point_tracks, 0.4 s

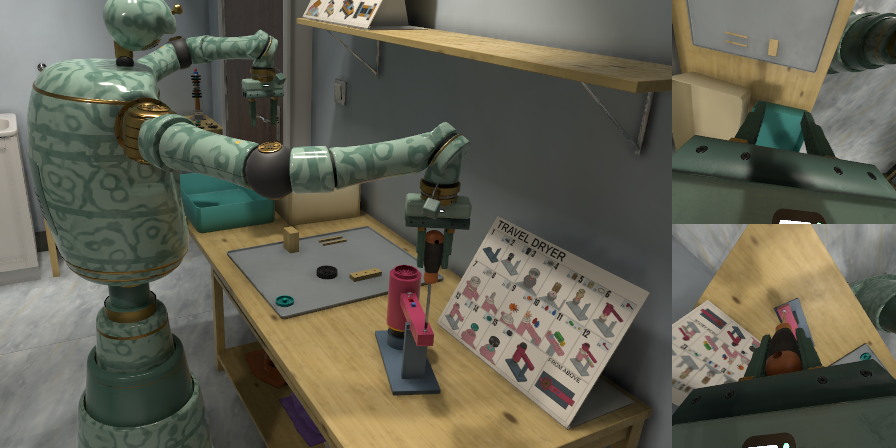R 176 67 1117, -3 92 38, -100 -5 5, 33. L -211 -298 1778, -3 93 37, -89 14 -43, 50. Base. Camera 792, 3 -93 -38
0: (437.6, 197.7, 1.071)
1: (446.0, 260.3, 1.116)
2: (417.0, 258.7, 1.118)
10: (261.8, 78.5, 1.734)
11: (251.0, 121.3, 1.763)
12: (273.7, 119.6, 1.793)
base: (0.000, 0.000, 0.000)

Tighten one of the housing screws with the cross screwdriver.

0: (439.7, 197.4, 1.073)
1: (439.4, 255.3, 1.135)
2: (427.4, 262.8, 1.104)
10: (261.9, 78.5, 1.734)
11: (251.0, 121.3, 1.763)
12: (273.8, 119.6, 1.794)
